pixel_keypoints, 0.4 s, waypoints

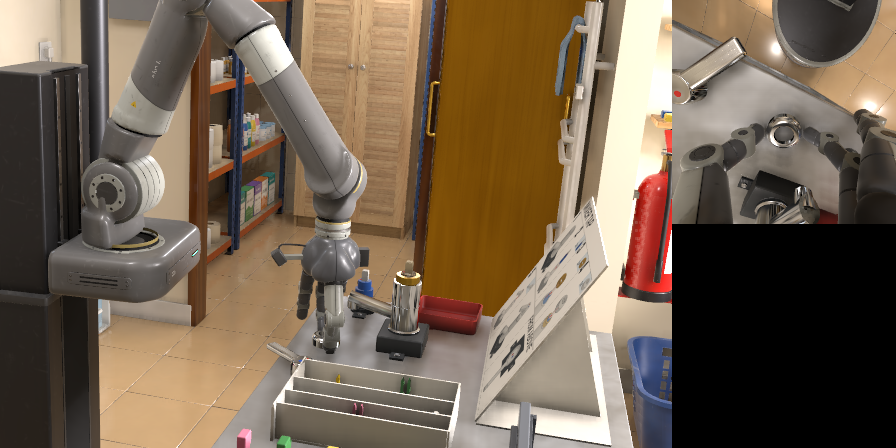R -16 186 1492, -6 96 27, -16 -27 95, 52, tips 0 -38 176, 30 99 175, 0 37 178, -30 97 175. Camera 604, 6 -96 -27

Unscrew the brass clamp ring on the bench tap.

R494561500493671498486645502t500496500i500524484m500503500r500524485
